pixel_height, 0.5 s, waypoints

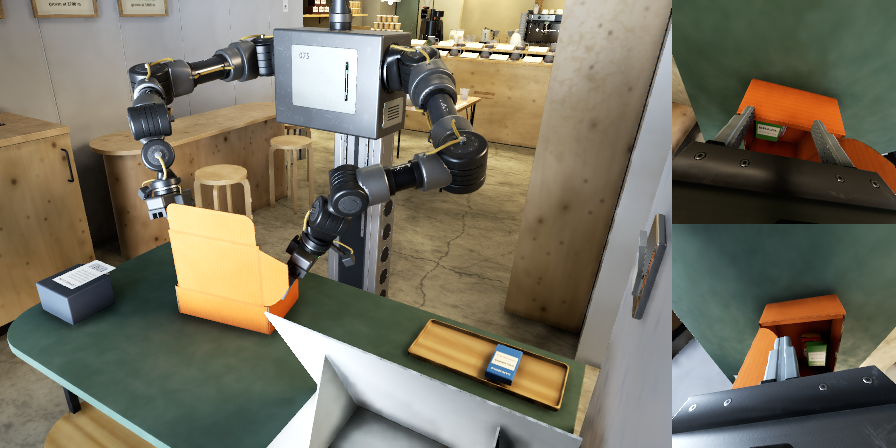R -350 519 1007, 24 94 -25, 32 17 93, 0. L -94 589 951, -43 89 15, -32 0 -95, 80. Base. Camera 672, 1 42 91, 100 -2 0

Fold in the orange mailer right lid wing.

R187242143511499484540 L291278097499500498460 B500500499
